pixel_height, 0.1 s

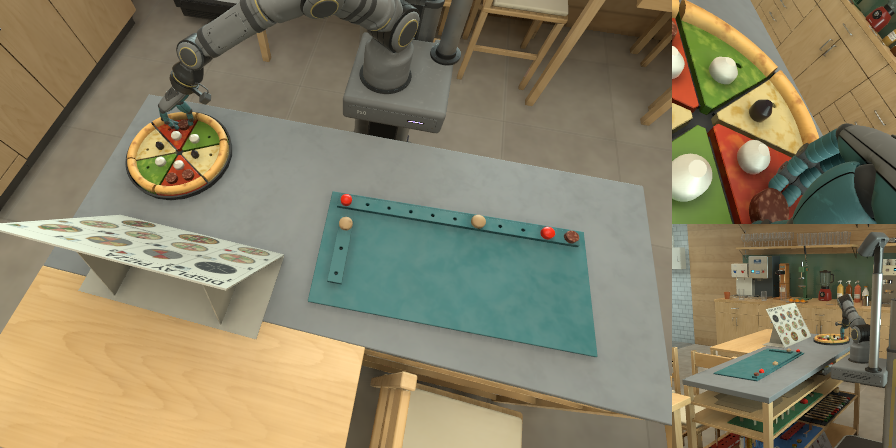R -421 733 636, -1 100 -1, -96 -1 -28, 23, tips 13 21 105, 17 57 105, 3 56 106. Base. Camera 763, -1 91 42, 100 1 0

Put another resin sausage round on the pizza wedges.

R181122033500500500504t500499500i500502500m500503500 B500500500
